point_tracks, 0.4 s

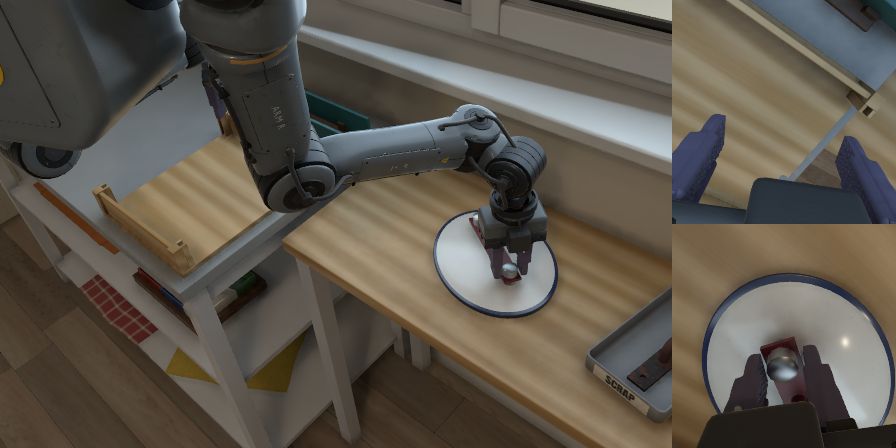R 284 69 1063, 14 72 68, -99 15 4, 32. L -176 -213 1238, 14 72 68, 92 16 -36, 94. Base. Camera 1643, -14 -72 -68
0: (511.6, 211.6, 0.982)
1: (523.9, 262.9, 1.062)
2: (492.1, 267.5, 1.064)
10: (227.1, 55.5, 1.156)
11: (269.1, 114.8, 1.217)
12: (217.3, 108.9, 1.258)
base: (0.000, 0.000, 0.000)

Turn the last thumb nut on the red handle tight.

0: (512.2, 211.5, 0.982)
1: (524.1, 258.6, 1.069)
2: (493.0, 271.9, 1.057)
10: (227.2, 55.6, 1.156)
11: (269.2, 114.9, 1.217)
12: (217.4, 109.0, 1.258)
